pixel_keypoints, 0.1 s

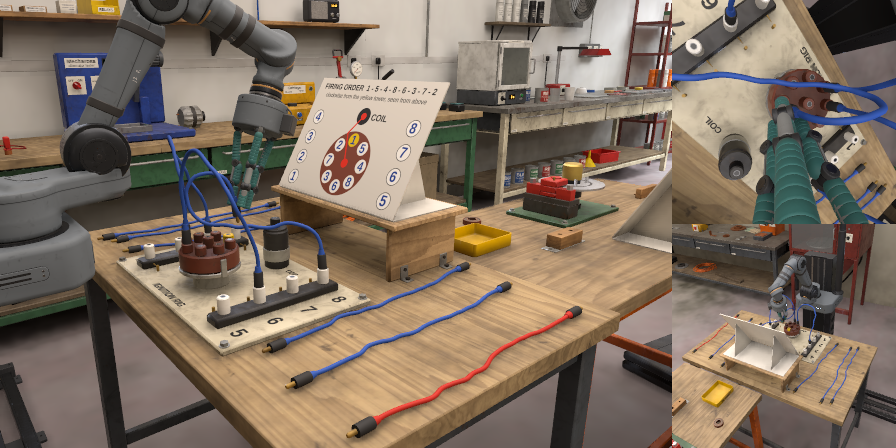R -185 -45 1076, -22 97 -3, -65 -18 -74, 20. Base. Camera 446, -1 -96 -29

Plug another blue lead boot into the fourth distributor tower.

R397384486384475477376471490 B500500500
